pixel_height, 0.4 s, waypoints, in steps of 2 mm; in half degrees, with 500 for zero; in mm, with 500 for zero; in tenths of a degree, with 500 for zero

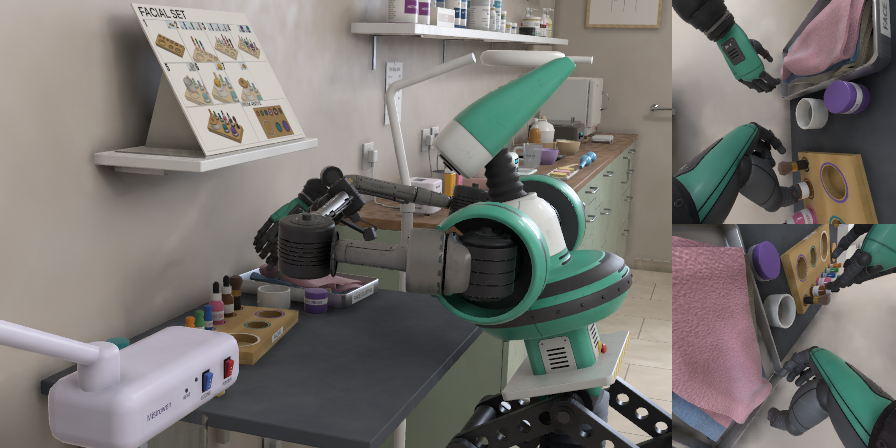R -135 469 2141, -50 72 48, -42 28 -86, 48, tips 15 16 124, 21 78 125, 4 78 125, -13 78 122, -28 80 109. L -115 452 1894, -57 78 -25, 39 -1 -92, 32, tips 15 -14 124, 15 -79 125, 7 -44 74, -10 -40 66, -22 -39 60. Base. Camera 1343, 0 18 98, 100 -2 0

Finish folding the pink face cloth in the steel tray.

R270264420501500501501t500500500i500500500m500500500r500500500l500500500 L275268446500500500501t500501500i499500500m500500500r500500500l501500500 B500500500
